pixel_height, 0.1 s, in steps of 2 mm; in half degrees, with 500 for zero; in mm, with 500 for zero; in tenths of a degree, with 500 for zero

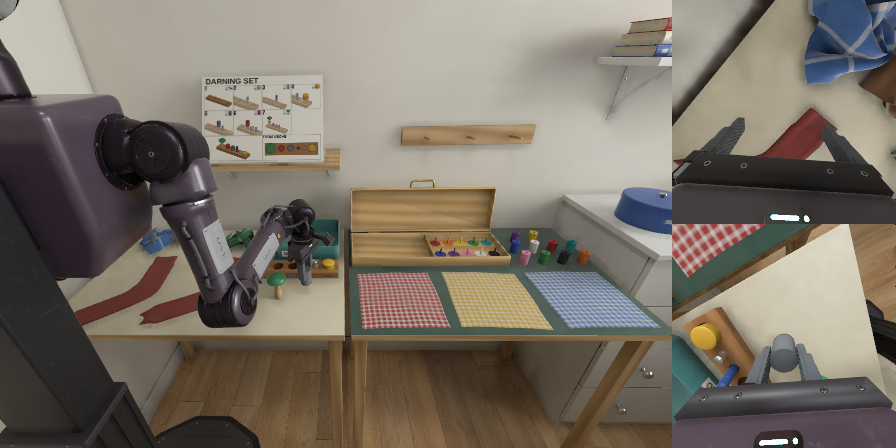R -107 594 772, 0 100 0, -37 0 -93, 35. L -746 598 948, 0 100 0, 76 0 66, 110. Base. Camera 1482, -1 48 88, 100 2 0

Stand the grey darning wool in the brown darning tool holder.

R299264446501488499495 L134246442500500500500 B500500500
